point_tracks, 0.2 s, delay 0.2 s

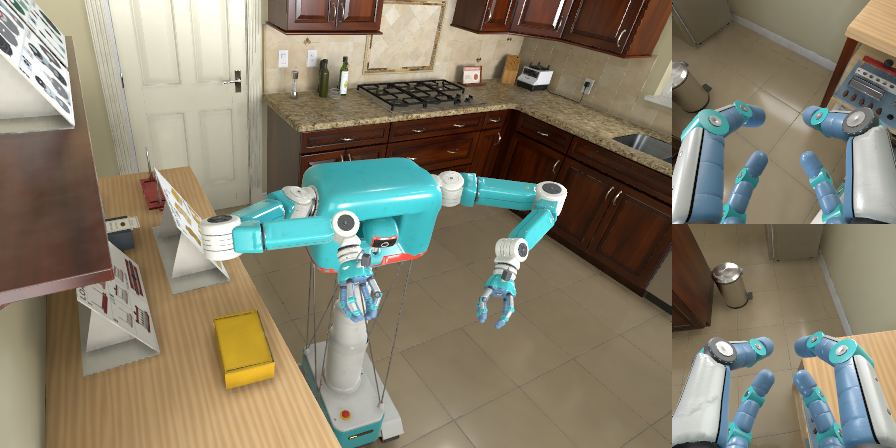R 64 207 988, 21 93 -29, -86 32 39, 28, tips 0 -21 123, 21 0 123, 0 21 123, -21 0 123. L 423 261 1181, -38 87 -30, -77 -48 -41, 45, tips 0 29 123, 29 0 123, 0 -29 123, -29 0 123. Base. Camera 1029, 9 -83 -55
0: (351.2, 263.3, 1.023)
1: (372.4, 311.2, 0.979)
2: (353.7, 316.3, 0.998)
3: (0.000, -0.021, 0.123)
4: (0.021, 0.000, 0.123)
5: (0.000, 0.021, 0.123)
6: (-0.021, 0.000, 0.123)
10: (502.0, 278.5, 1.217)
11: (482.7, 314.0, 1.168)
12: (497.6, 323.3, 1.194)
13: (0.000, 0.029, 0.123)
14: (0.029, 0.000, 0.123)
15: (0.000, -0.029, 0.123)
16: (-0.029, 0.000, 0.123)
base: (0.000, 0.000, 0.000)

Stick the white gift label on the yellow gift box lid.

0: (350.6, 262.9, 1.025)
1: (371.7, 310.7, 0.980)
2: (353.1, 315.7, 0.999)
10: (501.6, 277.9, 1.218)
11: (482.3, 313.3, 1.168)
12: (497.3, 322.6, 1.195)
14: (0.029, 0.000, 0.124)
15: (0.000, -0.030, 0.124)
base: (-0.117, 0.011, -0.100)
